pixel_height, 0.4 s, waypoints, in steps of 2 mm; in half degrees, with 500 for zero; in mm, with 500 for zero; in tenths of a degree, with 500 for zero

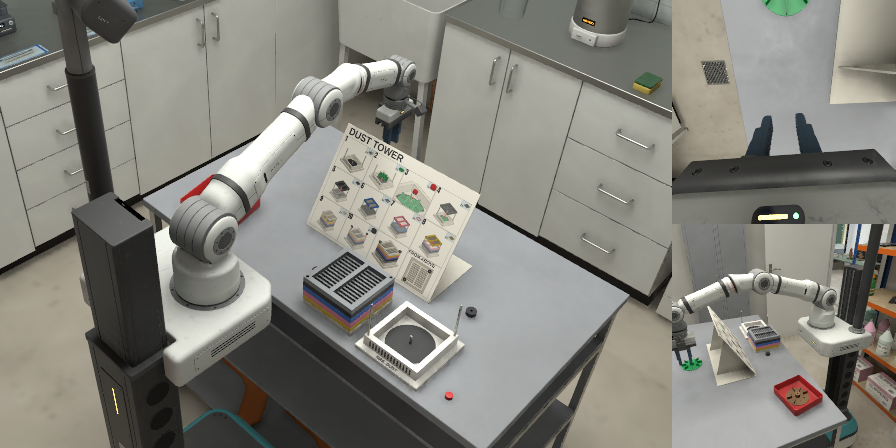R 225 1278 1869, -1 100 0, -64 0 -77, 29. Base. Camera 2283, 4 65 76, 100 -6 0

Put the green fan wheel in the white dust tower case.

R428175481500500500500 B500500500
